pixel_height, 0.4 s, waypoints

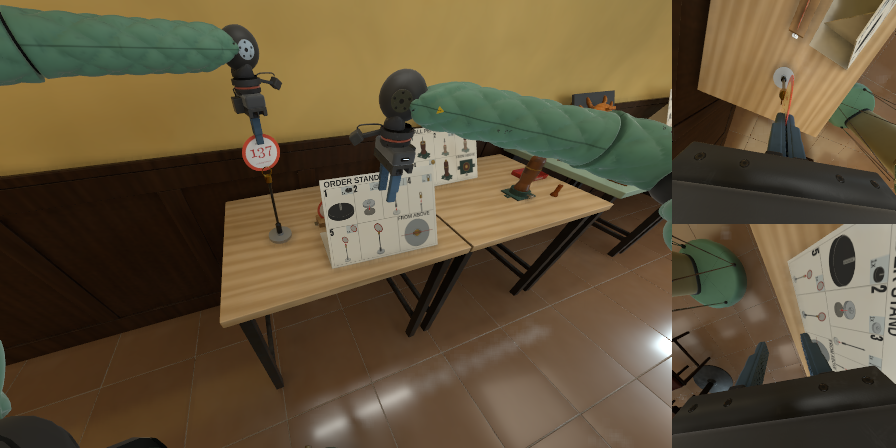R 127 296 482, 0 100 -1, -21 1 98, 46. L -225 230 661, 0 100 0, 52 0 -85, 0. Camera 618, 0 64 77, 100 0 0

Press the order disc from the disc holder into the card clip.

R386190322 L260145368500500500499
